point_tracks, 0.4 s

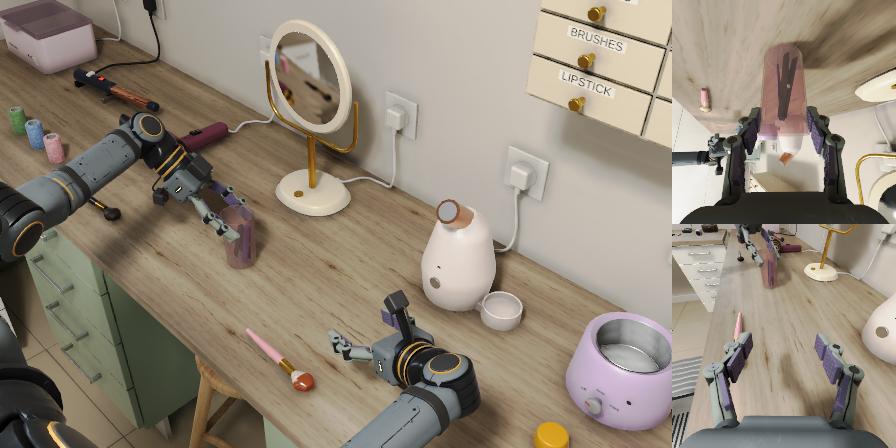R 40 158 1103, -46 -20 87, 87 -31 39, 82. L -181 -3 1326, 70 67 26, 28 -59 76, 58. Camera 902, -1 -79 -61
0: (403.5, 354.3, 0.999)
1: (331.9, 338.8, 1.083)
2: (389.1, 314.4, 1.123)
10: (187.2, 176.6, 1.294)
11: (244.2, 209.0, 1.355)
12: (228.0, 234.0, 1.296)

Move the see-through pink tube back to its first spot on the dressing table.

0: (403.8, 354.0, 0.999)
1: (332.2, 338.5, 1.083)
2: (389.5, 314.2, 1.123)
10: (187.2, 177.3, 1.295)
11: (246.6, 206.1, 1.365)
12: (225.3, 238.8, 1.288)
